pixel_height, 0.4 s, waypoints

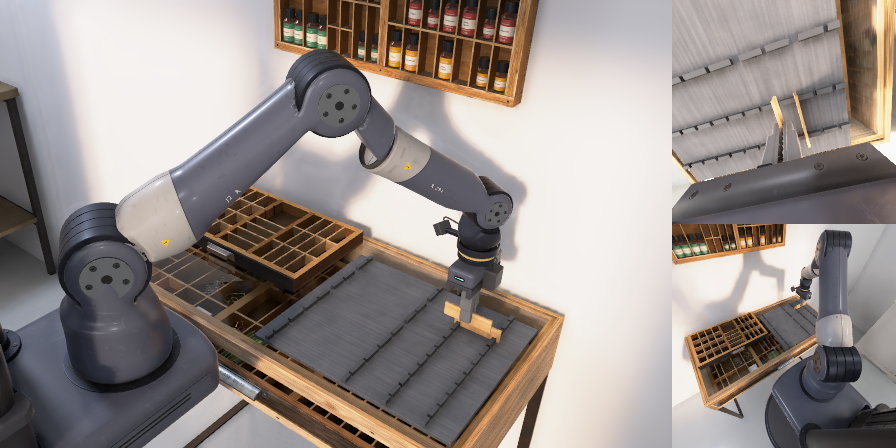R 251 717 908, 1 100 0, 60 0 80, 3. Base. Camera 780, 1 51 86, 100 -3 0

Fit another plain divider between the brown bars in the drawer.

R402274066500500500497 B500500500
